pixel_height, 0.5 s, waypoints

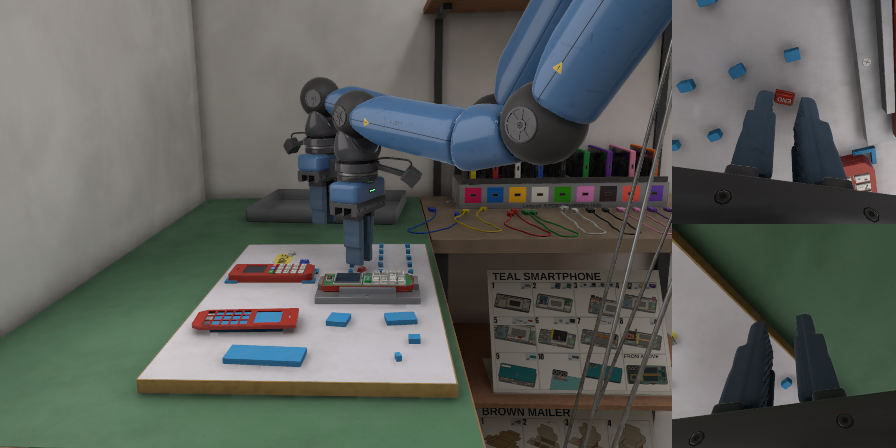R -29 255 1176, 0 100 0, 56 0 83, 20. L 31 276 974, 0 100 0, -53 0 -85, 18. Base. Camera 322, -1 22 97, 100 3 0

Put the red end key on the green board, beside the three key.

R323215067 L361259036500504500482 B500500500
